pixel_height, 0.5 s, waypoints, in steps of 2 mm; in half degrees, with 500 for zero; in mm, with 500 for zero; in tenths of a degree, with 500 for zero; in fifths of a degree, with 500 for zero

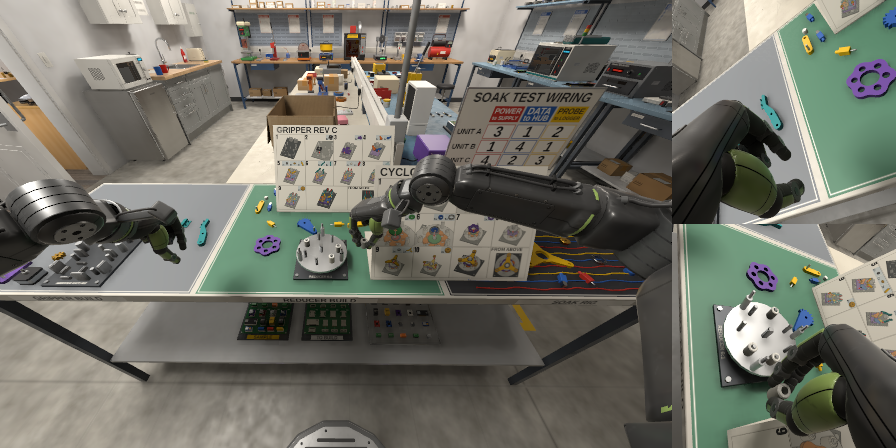R 68 386 373, 1 100 -1, -79 1 61, 8, tips 15 35 124, 24 57 126, 6 58 125, -10 43 56, -22 42 51. L -344 369 327, 0 100 1, 13 1 -99, 12, tips 15 -28 125, 15 -66 126, 6 -44 74, -10 -40 66, -21 -39 59. Base. Head 0 41. Camera 1400, 0 66 75, 100 0 0

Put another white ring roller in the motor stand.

R321223495501471500492t500509497i499496498m500496498r500500500l501499501 L177251515500500500499t500500500i500500500m500500499r500500500l500500500 B500500500 E500500
